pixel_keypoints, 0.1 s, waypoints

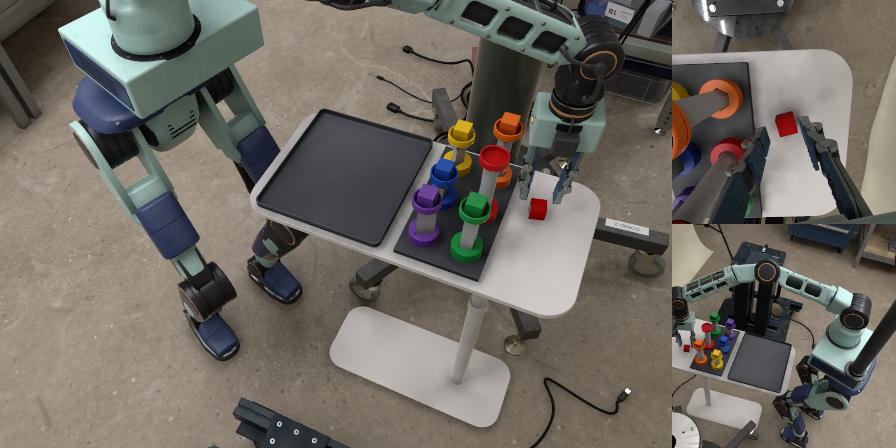R 350 -59 975, 6 60 80, 97 14 -18, 42. Base. Camera 1519, -6 -61 -79

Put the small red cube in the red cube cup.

R723375504686448504724455504 B500500500
